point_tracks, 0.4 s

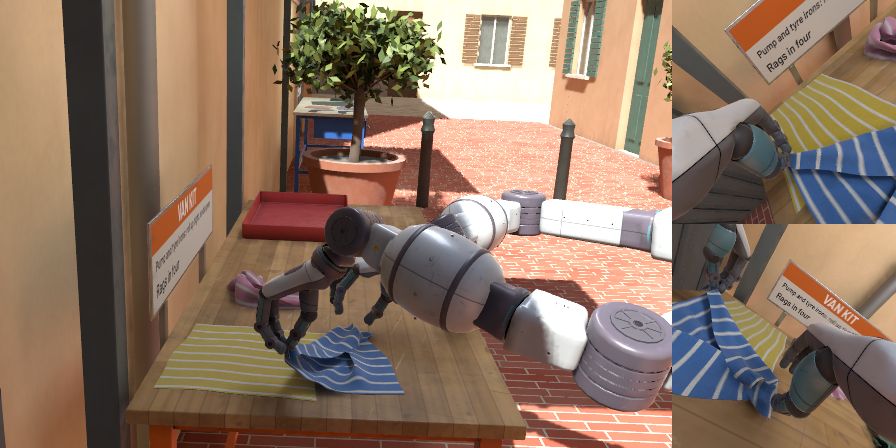R 42 188 1466, -39 89 24, -92 -37 -11, 49, tips 21 23 153, 30 93 154, 6 93 155. L -87 212 1220, -5 97 25, 98 10 -19, 0, tips 22 -54 150, 30 -71 154, 6 -66 152. Base. Camera 1459, 4 -97 -26
0: (376.5, 261.4, 1.437)
1: (368.8, 315.5, 1.470)
2: (339.5, 304.2, 1.462)
3: (0.021, 0.023, 0.153)
4: (0.030, 0.093, 0.154)
5: (0.006, 0.093, 0.155)
10: (289.3, 277.6, 1.190)
11: (292.2, 341.4, 1.218)
12: (281.5, 339.9, 1.222)
13: (0.022, -0.054, 0.150)
14: (0.030, -0.071, 0.154)
15: (0.006, -0.066, 0.152)
base: (0.000, 0.000, 0.000)

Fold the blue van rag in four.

0: (377.1, 266.5, 1.436)
1: (368.4, 321.4, 1.468)
2: (335.3, 306.3, 1.459)
3: (0.021, 0.018, 0.153)
4: (0.030, 0.099, 0.154)
5: (0.006, 0.098, 0.155)
10: (289.2, 277.8, 1.190)
11: (292.3, 341.6, 1.218)
12: (281.4, 340.1, 1.222)
13: (0.024, -0.071, 0.143)
14: (0.029, -0.054, 0.147)
15: (0.006, -0.062, 0.150)
